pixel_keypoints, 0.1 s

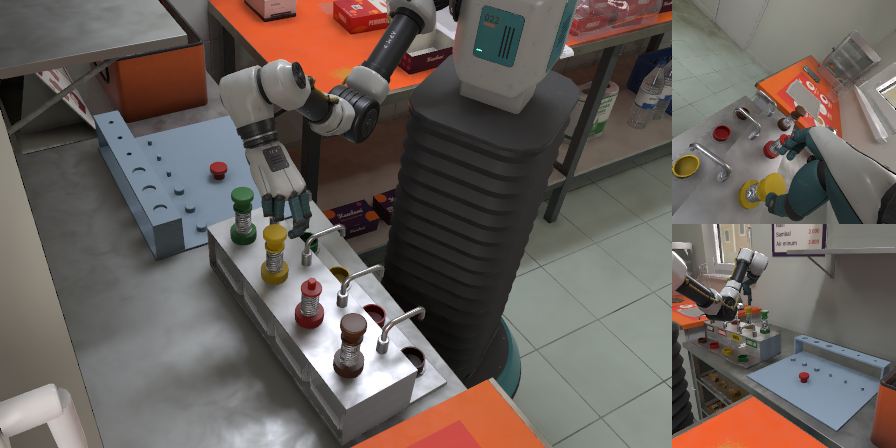R -87 -10 1169, -7 77 63, 58 55 -60, 55, tips 15 12 124, 24 82 125, 6 82 125, -10 40 66, -21 39 60. Base. Camera 1834, 7 -74 -67

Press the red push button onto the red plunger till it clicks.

R438374537427443535449476535t500500500i500500500m500500500r500500499l500500500 B500500500
